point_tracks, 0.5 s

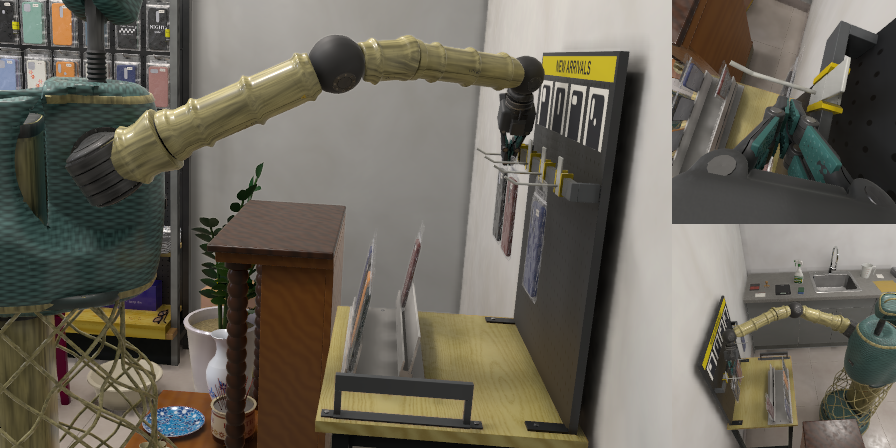R 434 -175 1827, -1 73 69, 100 6 -6, 2. Base. Camera 717, 5 -97 -23
0: (515.5, 114.0, 1.744)
1: (502.6, 153.3, 1.827)
2: (511.6, 153.8, 1.826)
base: (0.000, 0.000, 0.000)

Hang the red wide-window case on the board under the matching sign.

0: (516.4, 104.0, 1.727)
1: (502.0, 144.2, 1.810)
2: (513.7, 144.8, 1.808)
base: (0.000, 0.000, -0.001)
